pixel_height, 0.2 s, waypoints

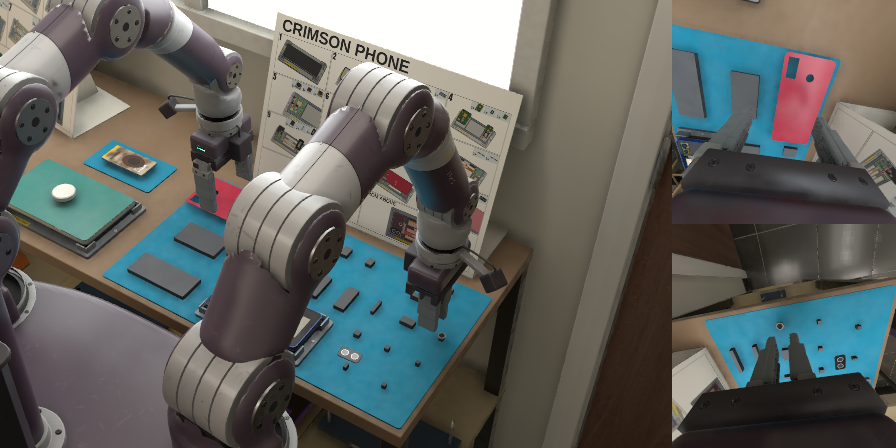R 147 1020 930, -1 100 0, -54 0 -84, 18. L -166 998 1183, 1 100 0, 54 0 84, 84. Base. Camera 1066, 1 67 74, 100 -1 0

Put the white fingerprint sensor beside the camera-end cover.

R436314045500500499500 L225186068 B500500500
